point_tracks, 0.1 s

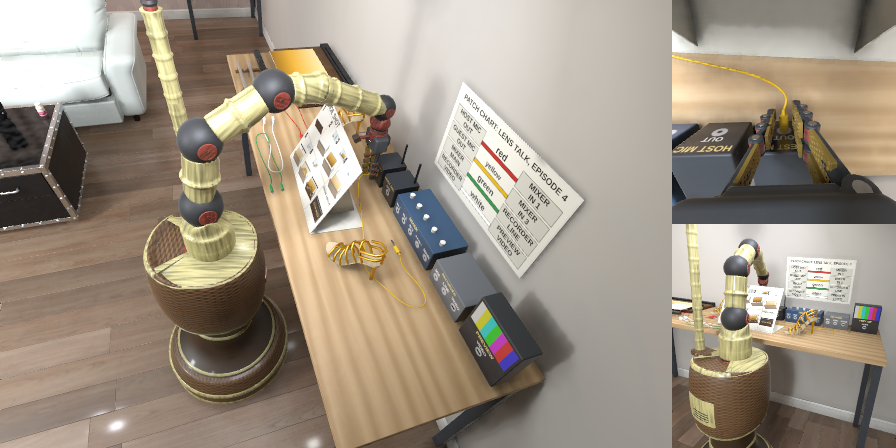R 132 -202 1443, -9 66 75, -32 -73 60, 26. Base. Camera 1854, 8 -65 -75
0: (374.4, 145.4, 1.354)
1: (371.4, 174.6, 1.429)
2: (366.9, 166.8, 1.457)
base: (0.000, 0.000, 0.000)

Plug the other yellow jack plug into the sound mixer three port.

0: (374.4, 144.5, 1.349)
1: (371.4, 173.8, 1.425)
2: (367.0, 166.1, 1.453)
